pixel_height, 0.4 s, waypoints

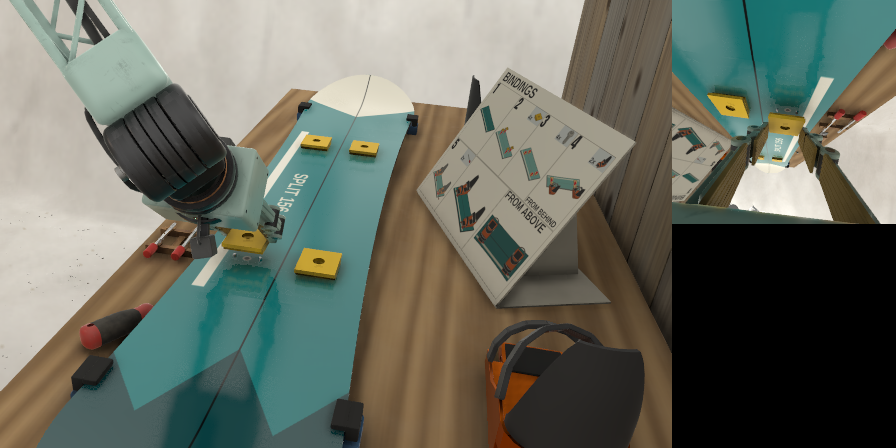R -102 426 810, 13 64 75, -98 0 17, 59. Base. Camera 483, 3 46 89, 100 -7 0

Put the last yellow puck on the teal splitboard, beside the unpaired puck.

R246229049500500500490 B500500500
